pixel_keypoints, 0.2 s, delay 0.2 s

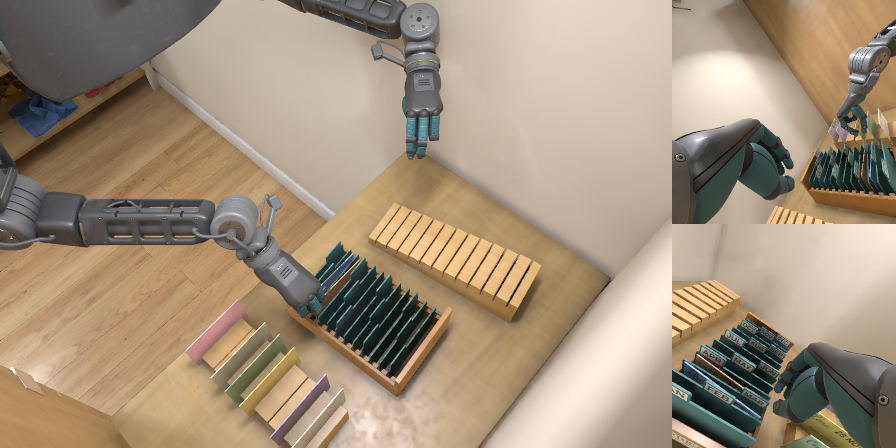R -55 143 984, 11 54 84, 76 50 -42, 9, tips 15 35 125, 24 59 126, 6 59 125, -10 41 66. L 146 -138 971, 4 88 48, 3 -48 88, 8, tips 15 -35 124, 24 -58 125, 6 -58 125, -10 -40 66. Base. Camera 1063, -7 -51 -86

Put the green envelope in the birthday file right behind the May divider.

R415624459424657464438673460t500501500i500500500m500500500r500500499 L579291500t500500500i500500500m500500500r500500500 B500500500
